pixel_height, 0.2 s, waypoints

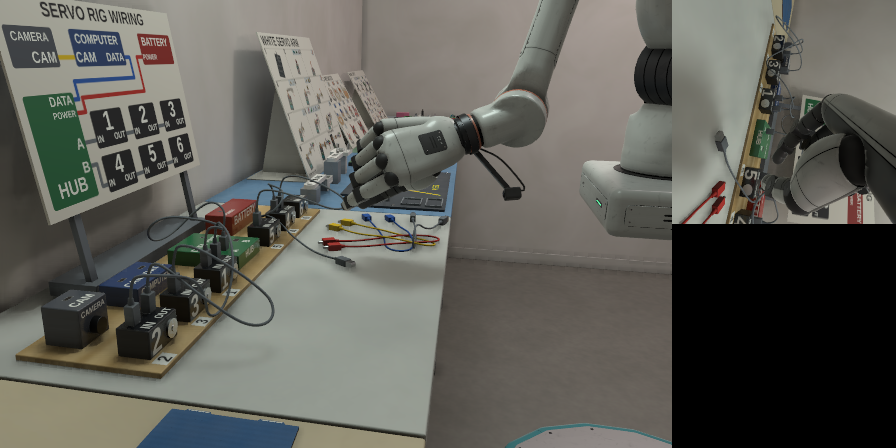R 37 230 961, -66 54 52, -67 -12 -73, 3, tips 29 45 177, 30 86 178, 8 53 98, -14 52 85, -30 52 79. Base. Camera 344, 0 28 96, 100 -1 0

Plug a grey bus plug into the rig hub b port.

R354216086509504496499t500500501i500499500r500499501l501500500 B500500500
